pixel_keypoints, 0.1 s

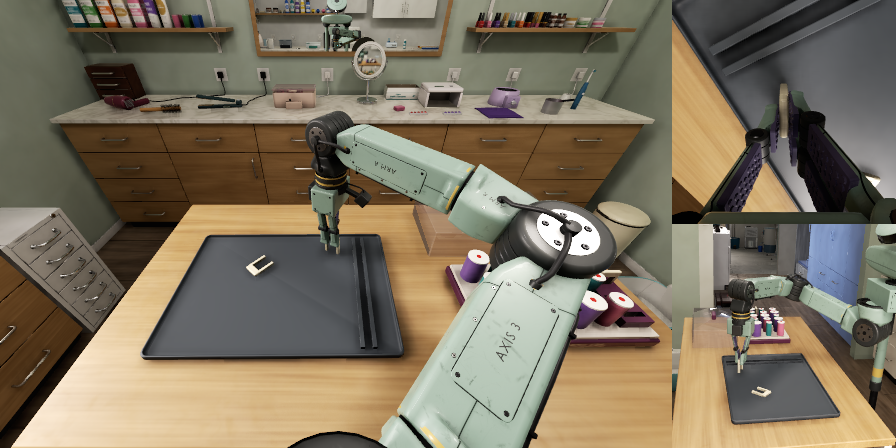R -10 29 629, 0 78 62, -41 57 -71, 7. Base. Camera 474, 0 -78 -63

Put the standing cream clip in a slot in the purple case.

R494449492496510489493517498 B500500500
